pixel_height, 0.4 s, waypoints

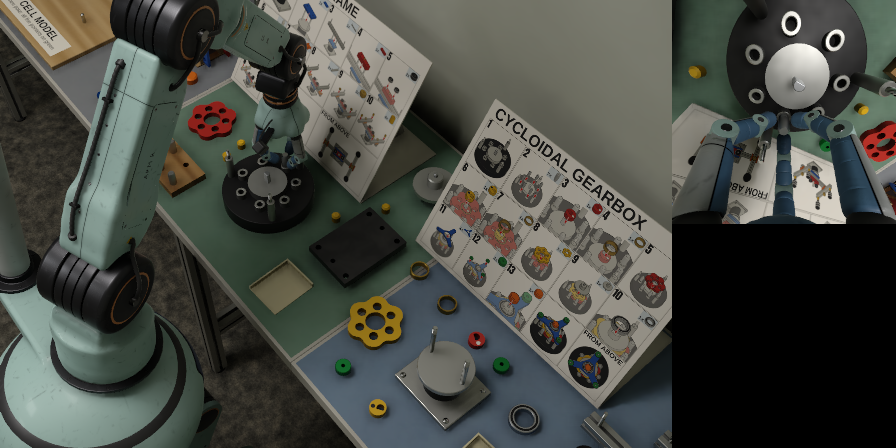R -97 1195 1030, 0 100 0, -62 0 78, 21, tips 0 -19 147, 15 9 146, -16 9 146. Base. Camera 1265, 0 81 59, 100 0 0

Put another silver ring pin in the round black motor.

R284150084500500500503t500499500i501501500m499500500 B500500500
